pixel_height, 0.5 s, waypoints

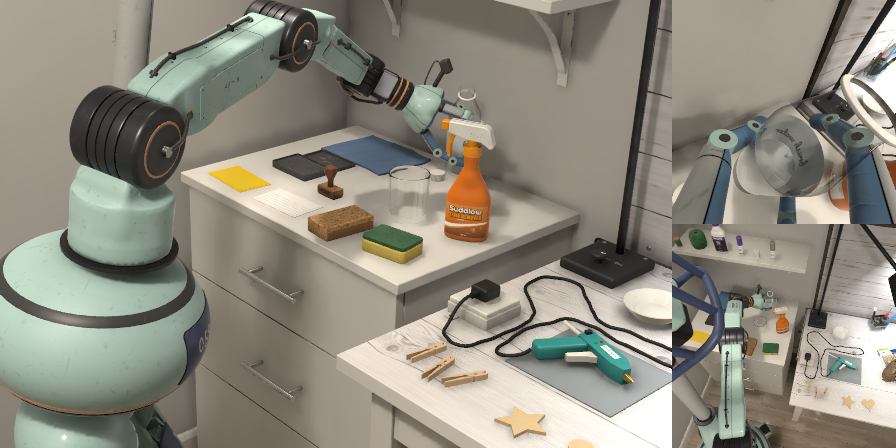R 281 719 2038, 88 47 -2, -19 31 -93, 66, tips 0 -29 152, 34 22 150, -43 32 150. Camera 870, 1 41 91, 100 -2 0

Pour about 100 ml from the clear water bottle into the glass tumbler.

R461128159532525509484t500524492i495490500m505487500
